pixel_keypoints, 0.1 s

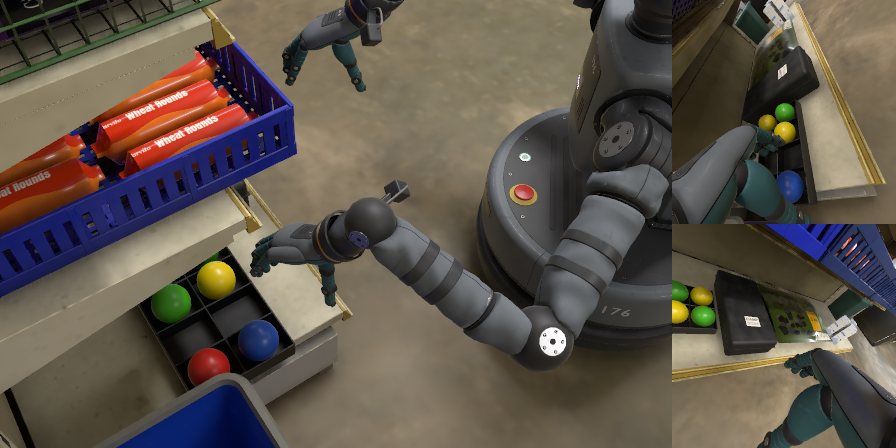R -18 -235 1168, 1 61 79, -98 -15 13, 96, tips 15 -12 123, 21 106 124, 4 106 125, -13 107 122, -28 104 102. L -53 81 1040, -9 71 70, 81 46 -37, 96, tips 15 8 124, 21 -102 125, 3 -102 125, -13 -102 121, -28 -98 105. Camera 1160, -1 -61 -79

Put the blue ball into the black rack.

done
